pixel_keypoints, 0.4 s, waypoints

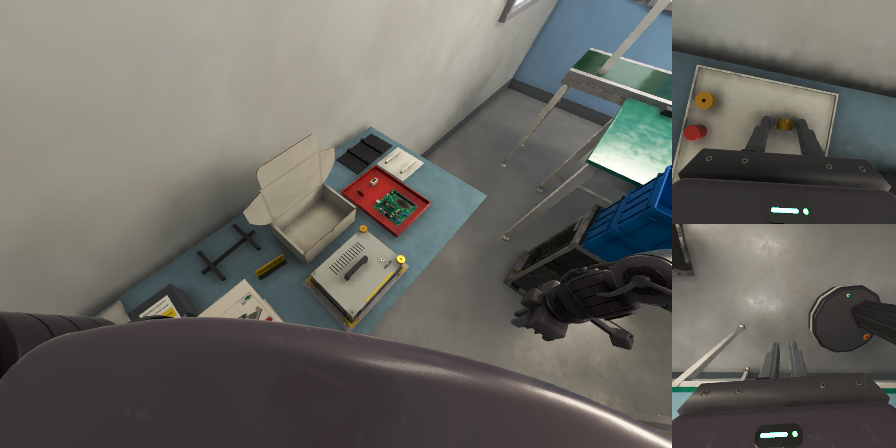R 439 226 578, -1 53 85, -63 65 -41, 12. L -654 303 656, -32 27 91, 62 -66 42, 39. Base. Head 10 58. Camera 742, 0 -53 -85

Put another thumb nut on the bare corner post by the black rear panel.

R721623499 L231677504272652503250680504 B500500500 E500500
